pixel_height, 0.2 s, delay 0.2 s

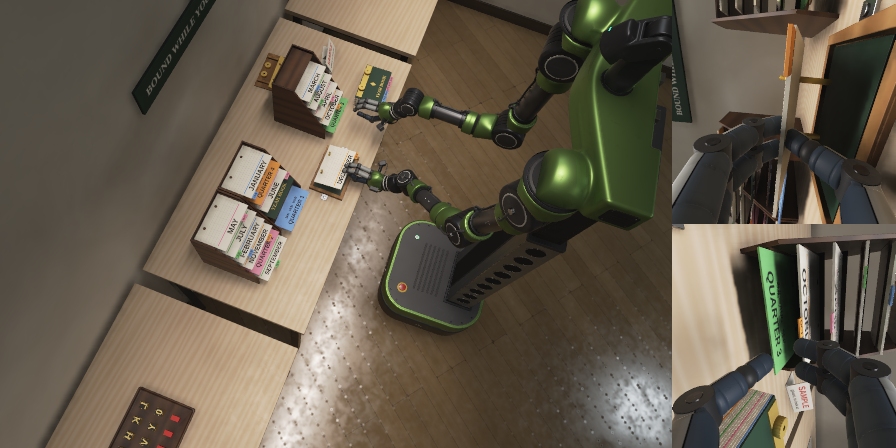R 210 1625 1062, -85 42 32, -39 -91 15, 18, tips 0 -18 145, 12 17 147, -12 17 147. L 165 1659 828, -94 -1 34, -1 100 0, 0, tips 0 8 144, 12 -7 146, -12 -7 146. Base. Camera 1723, 7 94 35, 100 -7 0

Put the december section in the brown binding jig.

R358110099500500500501t500500501i500500500m500500500 L345171044487500467500t500491496i500509496m500509496 B500500500
